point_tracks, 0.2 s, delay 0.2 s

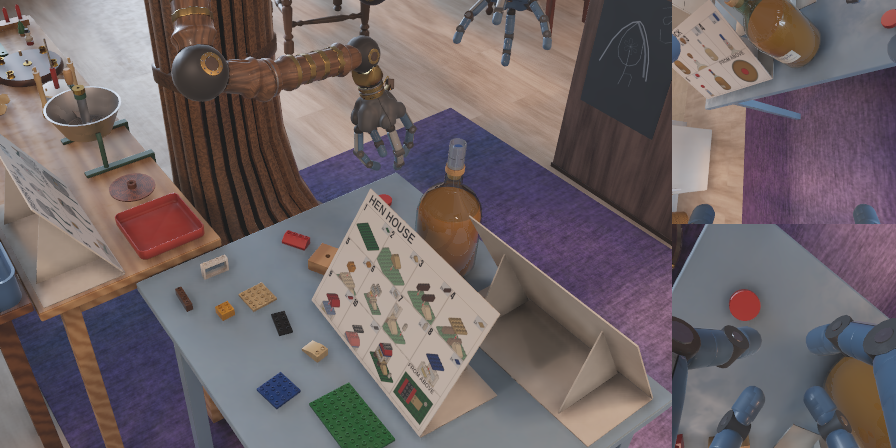R 132 -165 1878, 26 77 58, 39 46 -79, 56, tips 0 -38 179, 37 0 179, 0 38 179, -38 0 179. L 409 -454 1877, -22 96 -18, -93 -15 34, 195, tips 0 110 179, 110 0 179, 0 -110 179, -110 0 179. Base. Camera 1257, 0 -76 -65
0: (377.5, 114.6, 1.808)
1: (381.7, 150.1, 1.908)
2: (395.5, 162.3, 1.847)
3: (0.000, -0.038, 0.179)
4: (0.037, 0.000, 0.179)
5: (0.000, 0.038, 0.179)
6: (-0.038, 0.000, 0.179)
10: (509.2, -4.5, 1.899)
11: (457.7, 36.6, 1.914)
12: (545.2, 42.3, 1.841)
13: (0.000, 0.110, 0.179)
14: (0.110, 0.000, 0.179)
15: (0.000, -0.110, 0.179)
16: (-0.110, 0.000, 0.179)
base: (0.000, 0.000, 0.000)

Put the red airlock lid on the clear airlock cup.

0: (384.8, 140.9, 1.874)
1: (377.1, 171.9, 1.978)
2: (390.9, 187.9, 1.925)
4: (0.038, 0.000, 0.179)
10: (509.3, -4.4, 1.900)
11: (457.9, 36.7, 1.914)
12: (545.3, 42.5, 1.842)
